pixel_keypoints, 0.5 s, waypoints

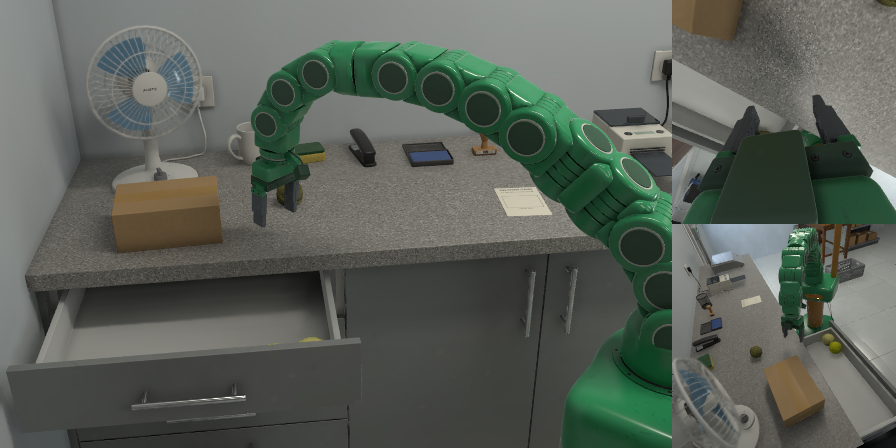R -125 -25 1662, -6 85 52, 67 -35 66, 78. Camera 1716, -3 -89 -45

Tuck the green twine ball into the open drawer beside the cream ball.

R460350598437428600467407599
